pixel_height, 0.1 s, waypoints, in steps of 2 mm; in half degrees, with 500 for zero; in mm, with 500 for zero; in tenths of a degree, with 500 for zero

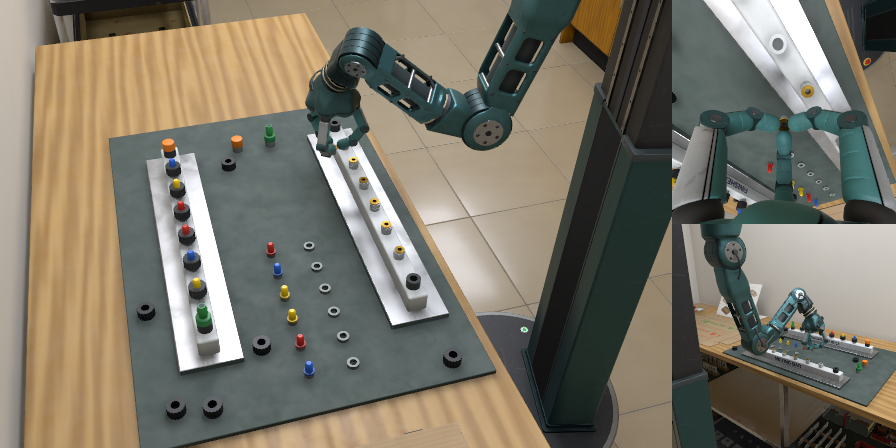R -4 836 1172, 0 100 -1, 64 0 -77, 11, tips 0 -14 136, 13 7 136, -11 6 136. Base. Camera 1804, 0 66 75, 100 0 0

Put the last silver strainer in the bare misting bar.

R339134484501508500489t500502498i494497496m505497497 B500500500
